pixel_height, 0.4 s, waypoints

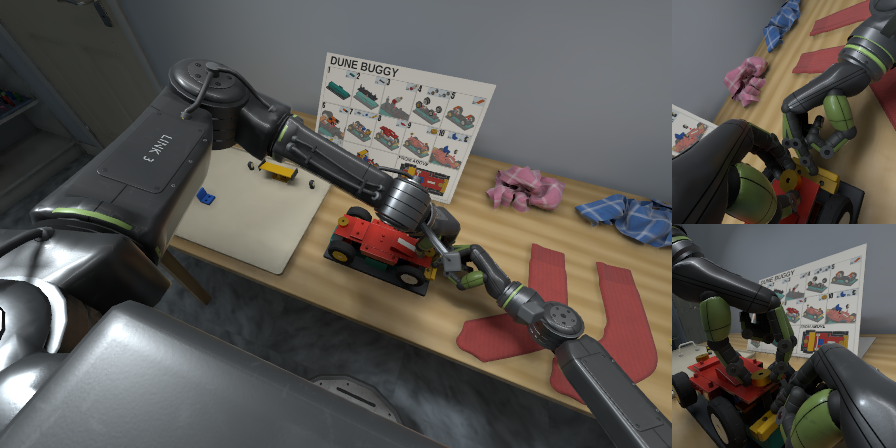R 218 561 293, -80 52 28, 8 -37 93, 0, tips 21 44 80, 18 42 122, 6 43 75, -10 40 66, -22 39 60. L 194 526 305, -1 100 0, -88 -1 -47, 17, tips 14 -30 124, 23 -63 125, 6 -61 124, -10 -42 56, -22 -42 51. Base. Head 22 55. Camera 625, 0 82 58, 100 0 0

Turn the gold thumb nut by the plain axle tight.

R436264058499500499500t500499499i500497498m500500500r500500500l500500500 L428250098500434500505t500502500i500498500m500497500r501500500l501501501 B500500500
